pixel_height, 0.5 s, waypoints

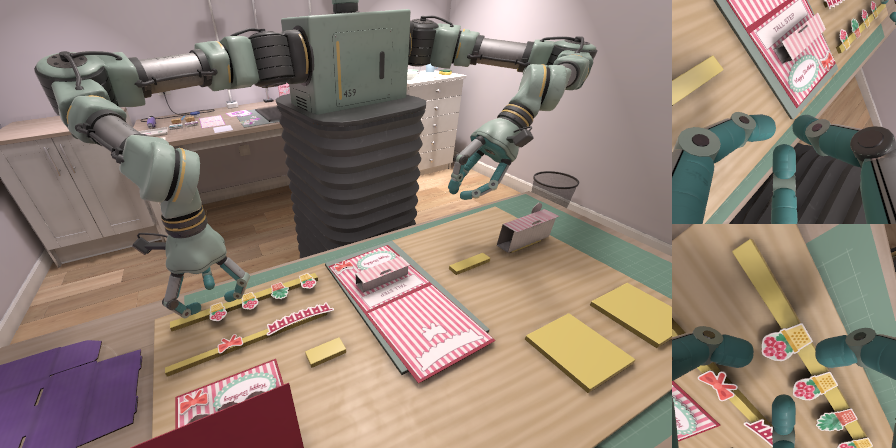R -242 408 425, 0 100 -1, 58 1 81, 47, tips 0 -31 132, 28 16 132, -28 16 132. L 229 305 601, -64 71 -29, -65 -70 -29, 16, tips 0 16 147, 14 -8 146, -14 -8 147. Base. Camera 459, -3 53 85, 100 6 0

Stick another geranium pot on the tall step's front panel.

R217311018501500500501t500500500i500500500m500500500 L458188154500500500501t500501500i500500500m500500500 B500500500
